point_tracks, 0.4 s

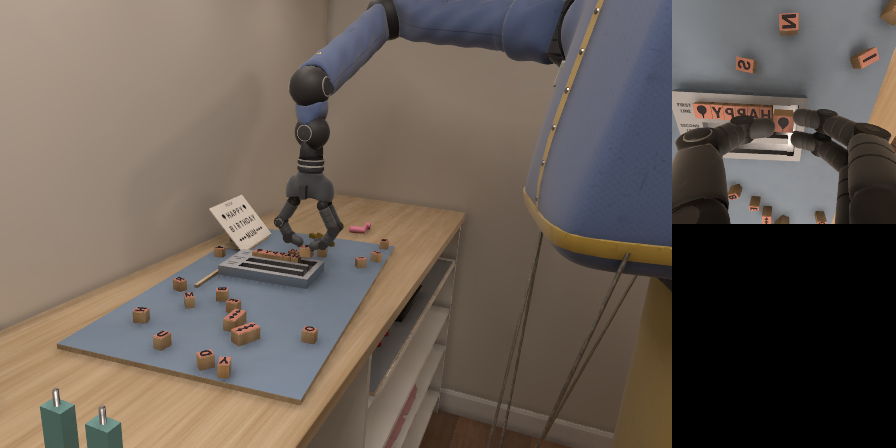R -66 52 1182, -6 96 27, 95 13 -27, 19, tips 0 -22 159, 15 19 160, -15 19 160. Base. Camera 455, 5 -96 -28
0: (308.6, 195.0, 1.150)
1: (298.5, 244.2, 1.187)
2: (314.4, 246.6, 1.177)
3: (0.000, -0.022, 0.159)
4: (0.015, 0.019, 0.160)
5: (-0.015, 0.019, 0.160)
base: (0.000, 0.000, 0.000)

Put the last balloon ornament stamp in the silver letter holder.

0: (308.1, 200.1, 1.154)
1: (301.1, 249.4, 1.189)
2: (310.9, 250.9, 1.183)
3: (0.000, -0.019, 0.156)
4: (0.015, 0.016, 0.159)
5: (-0.015, 0.016, 0.159)
